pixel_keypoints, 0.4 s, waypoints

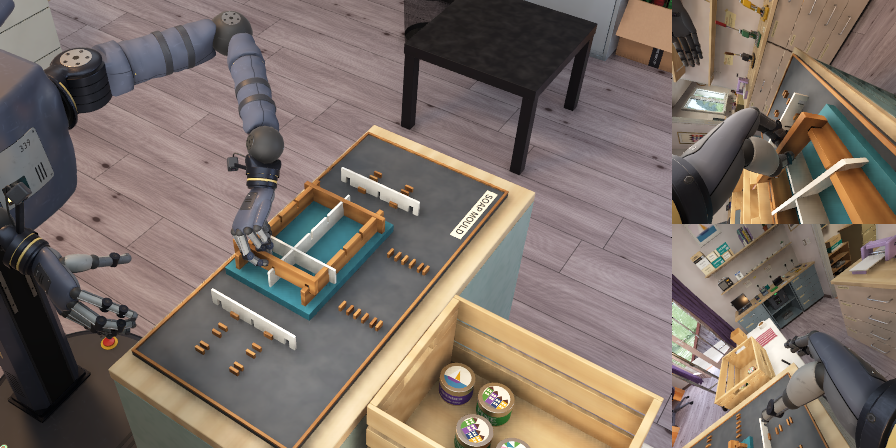R -319 96 1258, 89 12 44, 23 72 -66, 96, tips 15 -12 123, 21 106 124, 4 106 125, -13 107 122, -28 104 102. L -142 66 1632, 36 86 35, 61 -50 61, 5, tips 15 -36 124, 24 -56 125, 6 -56 124, -10 -42 56, -22 -41 51. Camera 1273, -1 -71 -70

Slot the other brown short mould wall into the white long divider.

R209582500 L403472503431547502424555504t502485495i499507497m500505498r500500500l500500500
